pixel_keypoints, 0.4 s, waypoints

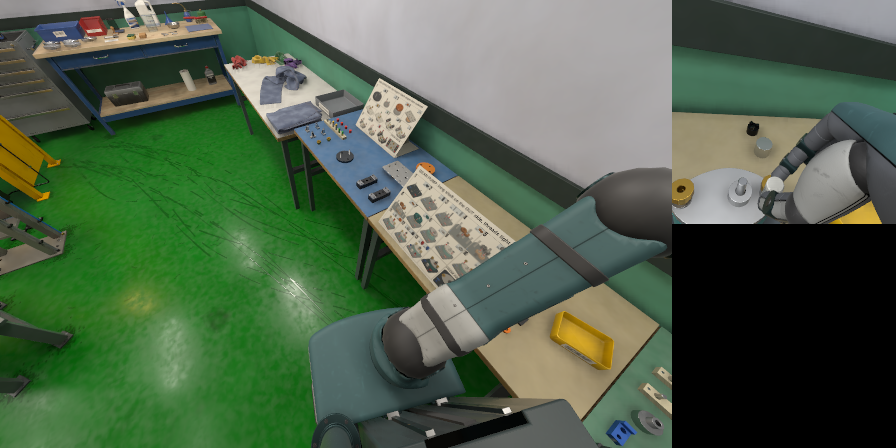R 682 109 712, 3 24 97, 100 6 -5, 4, tips 15 33 124, 16 60 125, 6 45 63. Base. Camera 818, 0 -60 -80

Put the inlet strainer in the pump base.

R710562629678565609682566610t501507498i501493498m500500500 B500500500
